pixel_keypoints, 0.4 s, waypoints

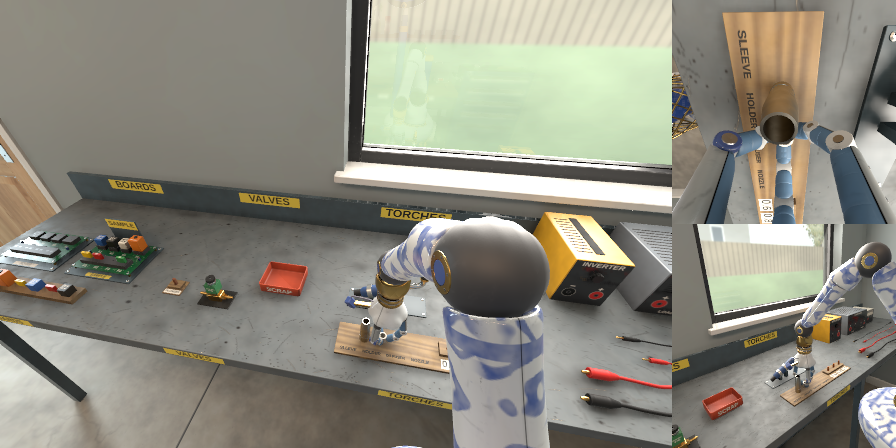R 123 290 742, 0 80 60, 66 -45 60, 15, tips 0 -15 147, 15 8 146, -13 7 146. Base. Camera 710, 0 -80 -60

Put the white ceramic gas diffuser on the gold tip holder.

R552617488544665495549656484t500509495i489494494m511495494 B500500500
